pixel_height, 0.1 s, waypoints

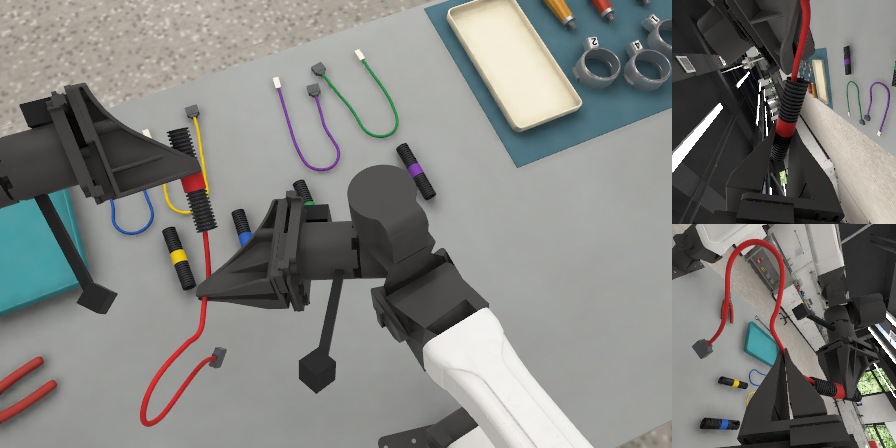R -116 481 100, -99 15 1, -14 -94 32, 3. L -139 445 213, 89 17 43, -34 86 38, 20. Camera 760, 1 94 33, 100 -1 0

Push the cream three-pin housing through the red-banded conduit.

R209292280501500500497 L186168315499500500495
